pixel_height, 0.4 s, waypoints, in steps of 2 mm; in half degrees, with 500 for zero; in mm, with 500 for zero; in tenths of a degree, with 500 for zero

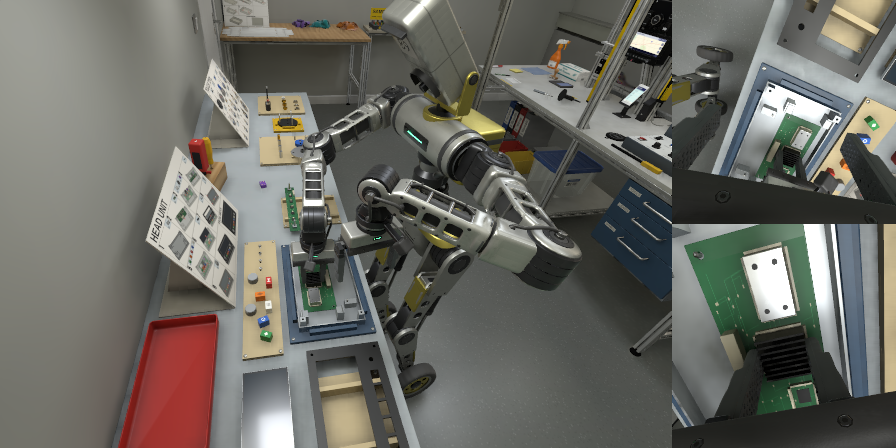R -26 755 664, 0 100 -1, -98 0 -18, 39. L 92 552 516, 0 100 0, -93 0 -36, 110. Base. Camera 1645, 3 64 77, 100 -5 0

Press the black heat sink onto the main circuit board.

R312280437501500499461 L365268546501500500500 B500500500
